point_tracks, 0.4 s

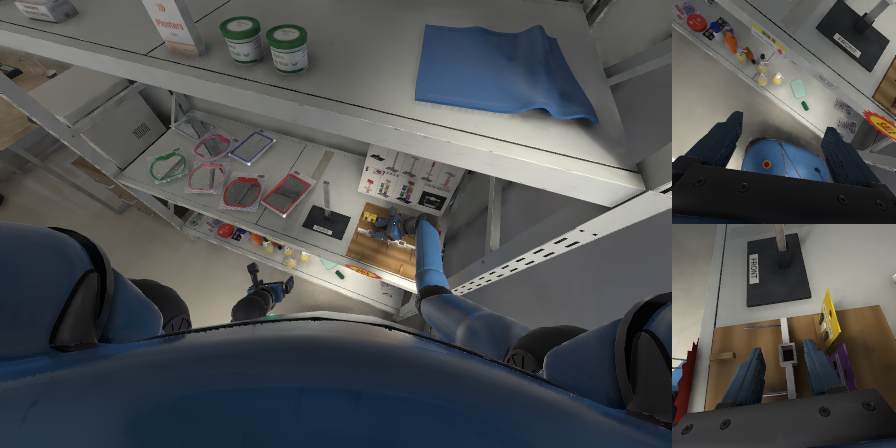R 172 25 958, -66 12 74, 33 -84 43, 47. L -202 199 758, 2 -5 100, 99 -12 -2, 94. Base. Camera 1709, 0 -48 -88
0: (399.8, 225.8, 0.869)
1: (373.2, 235.6, 0.944)
2: (377.3, 222.2, 0.973)
10: (263.2, 295.1, 0.638)
11: (291.8, 280.0, 0.757)
12: (258.6, 283.8, 0.760)
base: (0.000, 0.000, 0.000)

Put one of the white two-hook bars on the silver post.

0: (400.8, 225.8, 0.869)
1: (373.9, 235.5, 0.943)
2: (378.2, 222.5, 0.973)
10: (263.1, 295.1, 0.638)
11: (291.7, 279.9, 0.757)
12: (258.5, 283.7, 0.760)
